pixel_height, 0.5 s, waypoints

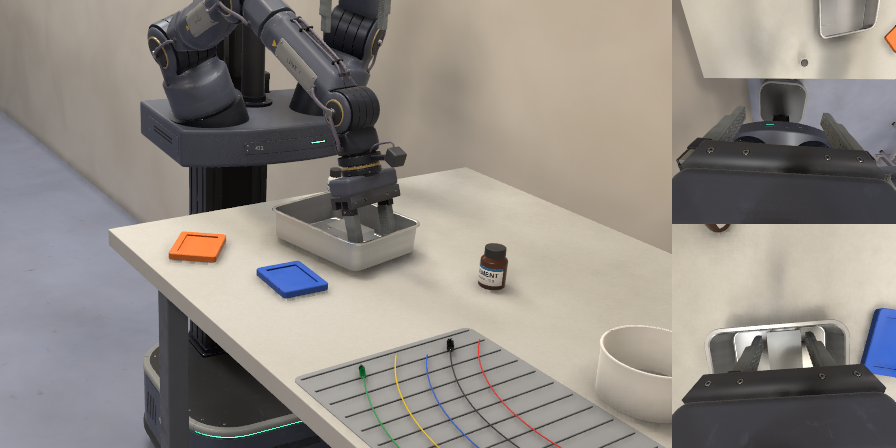R 91 582 1407, 22 95 -22, -72 0 -70, 61. L 49 285 1760, 0 100 0, -87 0 -49, 110. Camera 604, 2 36 93, 100 -5 0

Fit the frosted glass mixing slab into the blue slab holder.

R374241032500500500478 L354023319500500500500
